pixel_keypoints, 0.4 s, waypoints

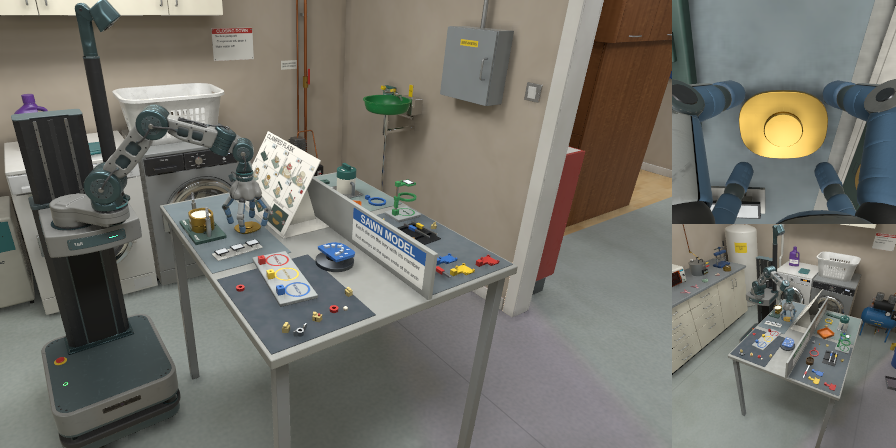R -317 -12 1721, -3 90 44, 99 7 -9, 100, tips 0 -60 158, 60 0 158, 0 59 157, -59 0 158. Base. Camera 1667, 3 -90 -44

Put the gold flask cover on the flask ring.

R409454504394498505429502504i501500500m500500500r500500500 B500500500
